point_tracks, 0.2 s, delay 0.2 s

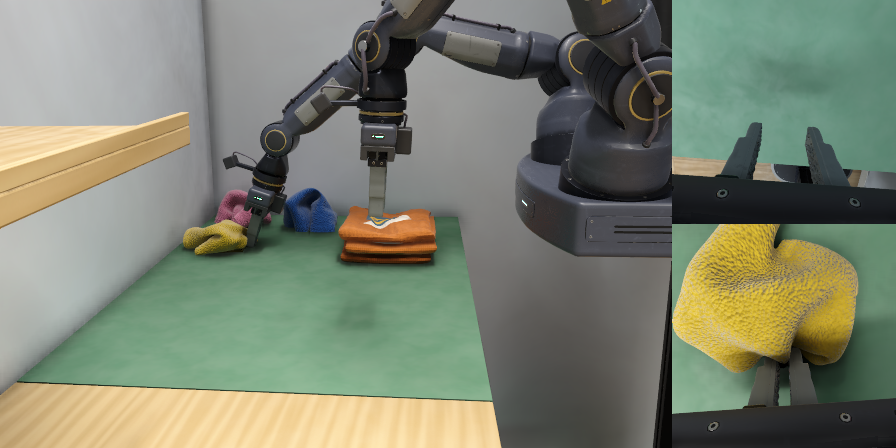R -177 33 1477, -30 91 28, 12 -25 96, 9. L 60 -29 1032, -3 97 26, 12 -25 96, 40. Base. Camera 1192, -2 -97 -25
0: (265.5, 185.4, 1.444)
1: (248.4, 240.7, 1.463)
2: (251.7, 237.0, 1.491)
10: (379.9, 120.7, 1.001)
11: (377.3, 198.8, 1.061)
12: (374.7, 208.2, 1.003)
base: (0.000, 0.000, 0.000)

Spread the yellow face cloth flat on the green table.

0: (268.3, 162.5, 1.424)
1: (251.0, 218.6, 1.446)
2: (253.8, 215.7, 1.469)
10: (379.5, 120.9, 1.002)
11: (376.9, 198.9, 1.062)
12: (374.4, 208.3, 1.004)
